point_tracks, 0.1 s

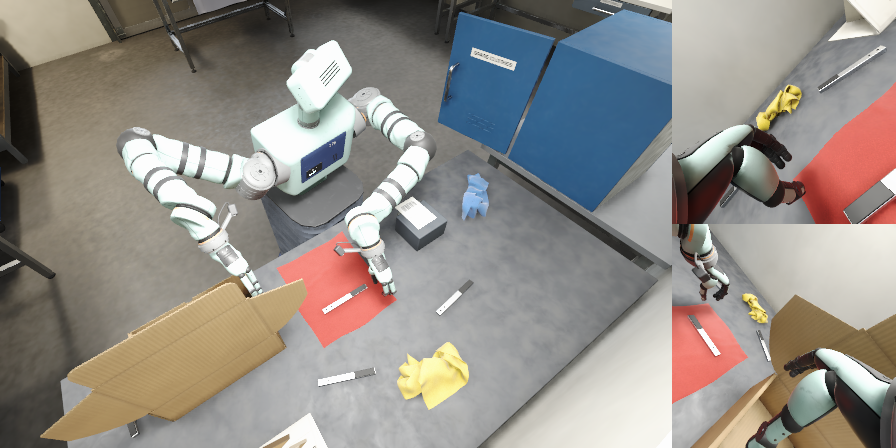R -214 132 801, 8 60 80, 66 57 -49, 81, tips 13 -10 103, 18 89 104, 3 90 105. L 123 174 930, 7 61 79, -57 -63 53, 28, tips 13 -19 104, 17 -60 105, 3 -60 105. Base. Camera 925, -7 -60 -79
0: (229.7, 251.1, 0.706)
1: (235.3, 264.6, 0.826)
2: (257.3, 292.0, 0.777)
3: (0.013, -0.010, 0.103)
4: (0.018, 0.089, 0.104)
5: (0.003, 0.090, 0.105)
10: (380.9, 263.4, 0.835)
11: (373.8, 279.4, 0.942)
12: (384.8, 291.9, 0.917)
13: (0.013, -0.019, 0.104)
14: (0.017, -0.060, 0.105)
15: (0.003, -0.060, 0.105)
base: (0.000, 0.000, 0.000)

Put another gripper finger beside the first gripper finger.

0: (229.5, 251.0, 0.706)
1: (235.2, 264.6, 0.826)
2: (257.1, 291.9, 0.777)
10: (399.6, 261.5, 0.829)
11: (390.1, 277.6, 0.937)
12: (402.2, 290.3, 0.911)
14: (0.017, -0.059, 0.105)
15: (0.003, -0.061, 0.105)
